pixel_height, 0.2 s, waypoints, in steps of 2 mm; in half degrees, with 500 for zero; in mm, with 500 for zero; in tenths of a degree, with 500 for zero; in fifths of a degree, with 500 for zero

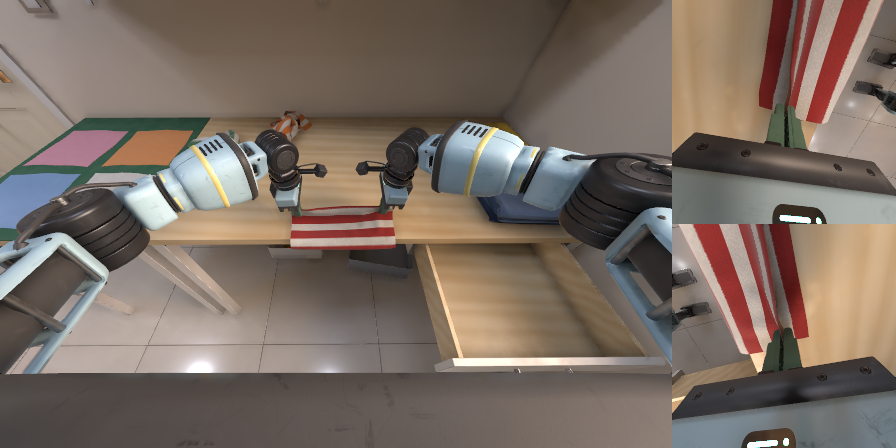R 135 475 434, -8 99 11, -1 -11 99, 2. L -109 478 427, 7 99 10, 0 10 -100, 3. Base. Head 0 52. Camera 1306, 0 78 62, 100 0 0

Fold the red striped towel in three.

R381207412500500500498 L298209411500500500497
